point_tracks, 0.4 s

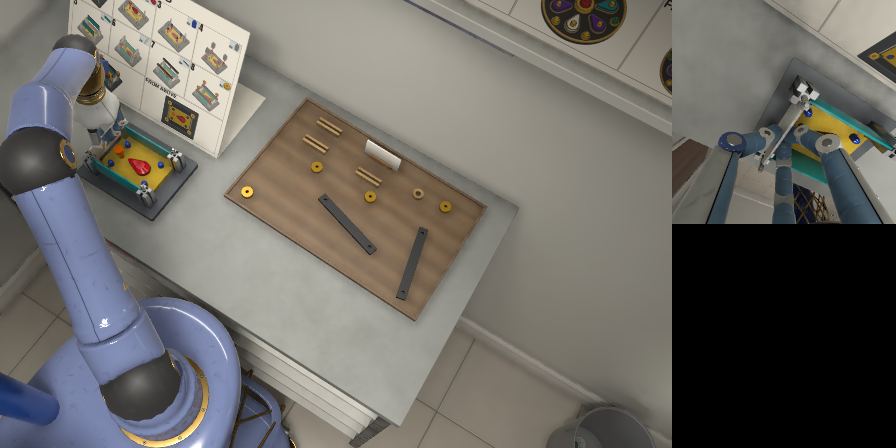R -474 -179 1299, -13 42 90, 84 53 -12, 1, tips 0 -11 146, 6 3 146, -6 3 145. Base. Camera 2079, 7 -40 -91
0: (91.8, 101.4, 1.191)
1: (100.4, 133.4, 1.300)
2: (108.4, 138.5, 1.298)
3: (0.000, -0.011, 0.146)
4: (0.006, 0.003, 0.146)
5: (-0.006, 0.003, 0.145)
base: (0.000, 0.000, 0.000)

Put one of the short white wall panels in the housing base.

0: (95.0, 108.0, 1.210)
1: (102.6, 138.5, 1.320)
2: (111.5, 144.2, 1.317)
3: (0.001, 0.007, 0.135)
4: (-0.006, -0.012, 0.135)
5: (0.004, -0.008, 0.137)
